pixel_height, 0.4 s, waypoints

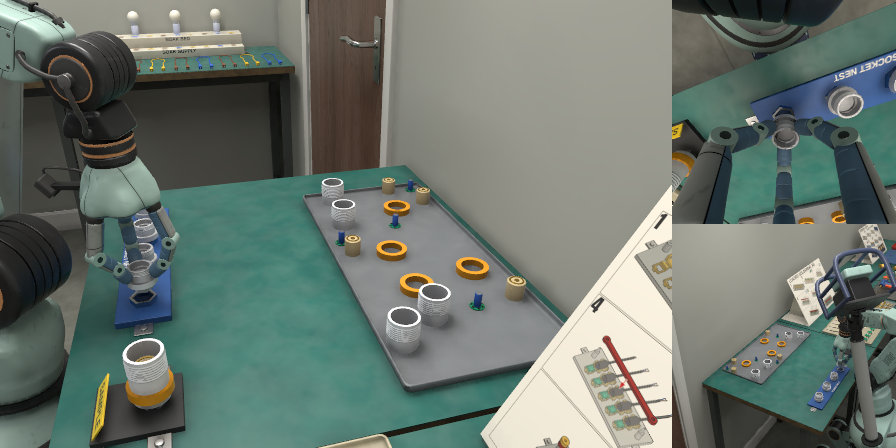R -257 380 609, 3 100 2, 57 -3 82, 25, tips 0 -18 146, 18 11 146, -19 11 146. Base. Camera 444, 0 46 89, 100 0 0

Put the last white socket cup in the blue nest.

R136274052500500499485t500511495i483492492m517493492 B500500500
